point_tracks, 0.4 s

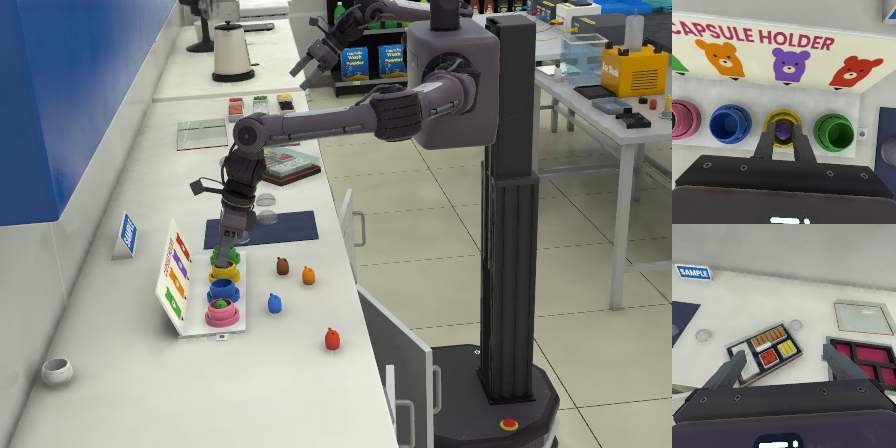R -105 -416 2437, -70 70 14, -29 -46 84, 110. L -239 71 1793, -28 90 34, -10 -38 92, 24. Base. Camera 1664, -6 -92 -39
0: (327.7, 47.4, 2.420)
1: (304.2, 85.2, 2.383)
2: (292.9, 70.9, 2.492)
10: (234.8, 205.2, 1.751)
11: (221.6, 252.4, 1.813)
12: (221.2, 261.1, 1.773)
base: (0.000, 0.000, 0.000)

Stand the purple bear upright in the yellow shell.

0: (327.6, 47.4, 2.420)
1: (304.1, 85.2, 2.383)
2: (292.8, 70.9, 2.492)
10: (234.9, 205.0, 1.752)
11: (221.8, 251.3, 1.817)
12: (221.3, 262.0, 1.768)
